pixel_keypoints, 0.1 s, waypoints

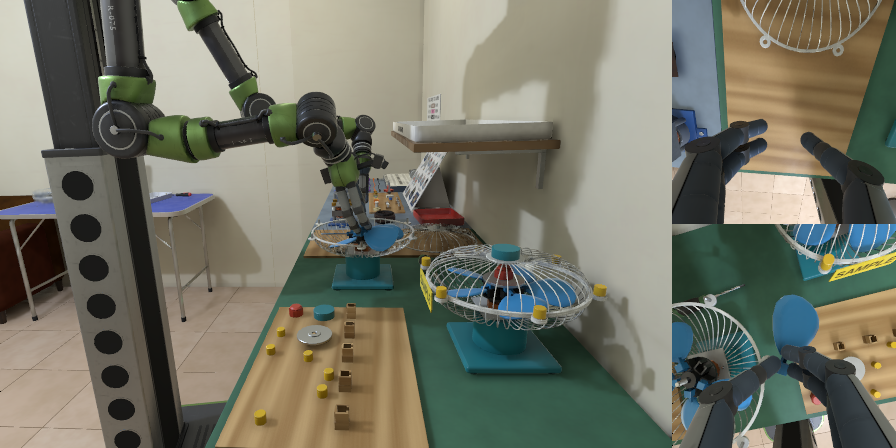R 54 -1 832, 33 92 20, -22 28 -93, 2, tips 0 -12 144, 12 6 146, -12 9 147. L 88 -79 1325, 3 97 25, -7 25 -97, 36, tips 0 27 146, 12 -26 146, -12 -26 147. Base. Camera 407, -3 -97 -25

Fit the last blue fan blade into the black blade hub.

R510409589528483584526486594t500507498i500496498m500491496 L525408500526465496526460503t500500499i500501500m500500500 B500500500
